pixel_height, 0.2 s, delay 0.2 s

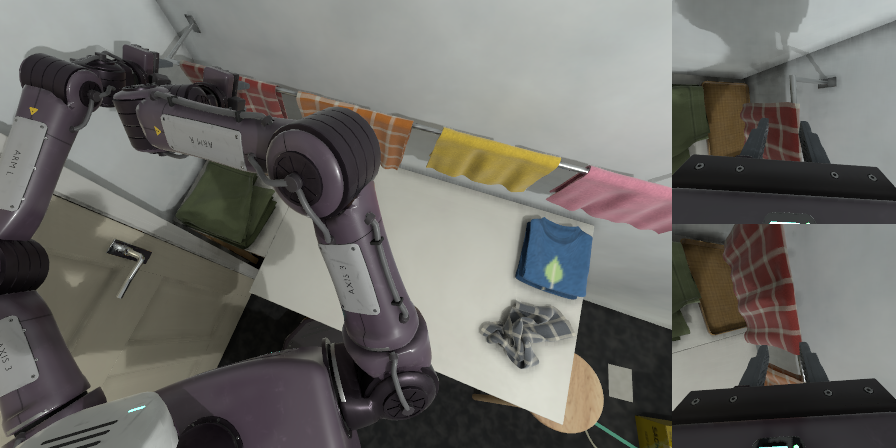R -256 520 478, 11 70 71, 36 -69 63, 39. L -449 521 558, -2 67 74, 40 -68 62, 39. Base. Camera 988, -8 94 32, 100 9 0

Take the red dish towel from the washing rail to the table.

R255087452499496491497 L177066448500491489496 B500500500
